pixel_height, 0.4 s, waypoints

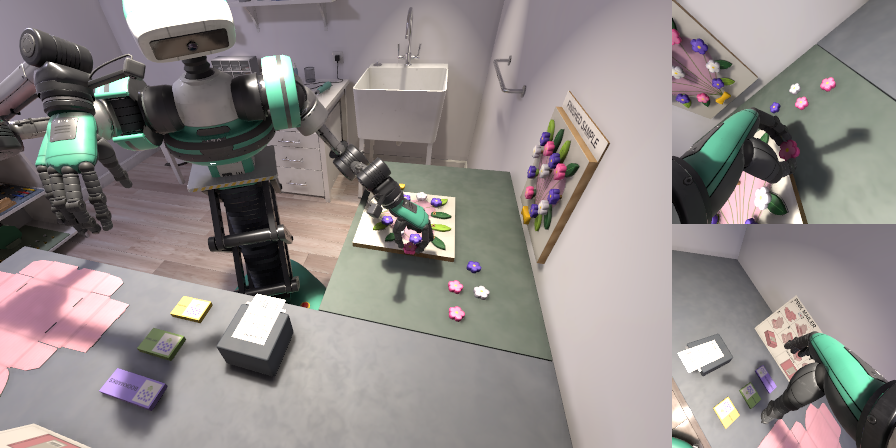R -380 277 408, 0 100 0, 19 0 -98, 96, tips 15 -12 123, 21 106 124, 4 106 125, -13 107 122, -28 104 102. L 155 586 583, -2 100 0, -97 -2 25, 28, tips 15 -25 124, 24 -68 125, 6 -68 125, -10 -41 57, -21 -41 51. Base. Camera 667, -4 65 76, 100 7 0

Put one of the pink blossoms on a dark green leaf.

R114200390 L428229078500471500485t501487497i499506498m500506498r500499499l500499499 B500500500
